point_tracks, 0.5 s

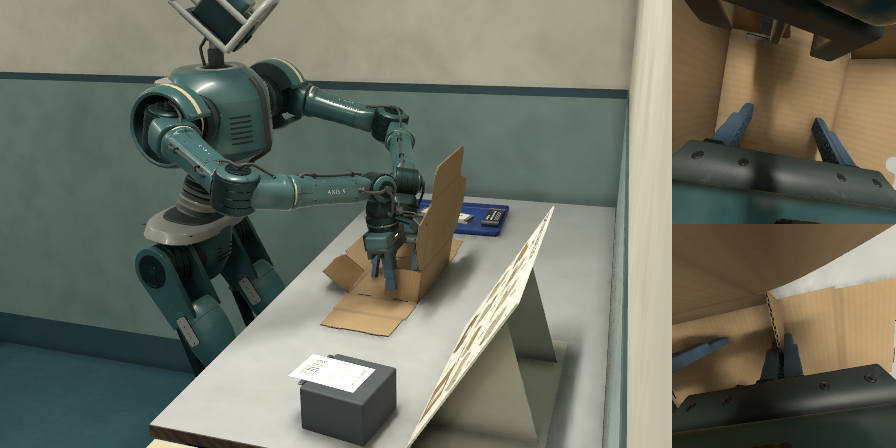R 119 124 1623, 16 95 27, -39 31 -87, 3. L 130 112 1728, -12 99 0, -91 -11 40, 80. Base. Camera 699, -3 -94 -33
0: (383.3, 227.9, 1.591)
1: (393.5, 280.1, 1.633)
2: (389.9, 284.2, 1.614)
10: (399.6, 220.0, 1.728)
11: (372.4, 270.4, 1.748)
12: (414.4, 276.4, 1.708)
base: (0.000, 0.000, 0.000)

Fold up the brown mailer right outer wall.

0: (388.3, 244.0, 1.599)
1: (396.0, 295.3, 1.644)
2: (392.4, 299.8, 1.624)
10: (399.0, 219.3, 1.729)
11: (372.3, 269.8, 1.751)
12: (414.5, 275.6, 1.712)
